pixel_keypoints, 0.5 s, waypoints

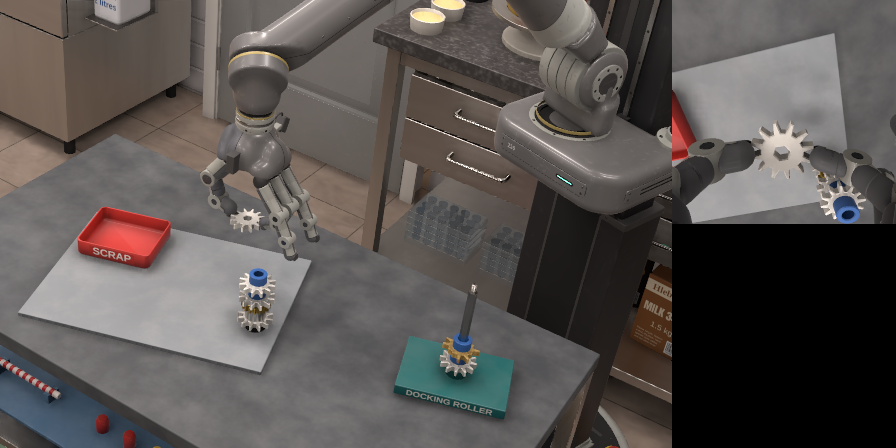R -141 -8 1773, -10 82 57, 86 36 -36, 46, tips 0 -37 160, 30 103 173, 0 32 160, -30 99 174. Camera 1154, 10 -81 -57

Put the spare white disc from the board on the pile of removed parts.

R419397480405482483425504479t500507497i500492503m500489497r500495501
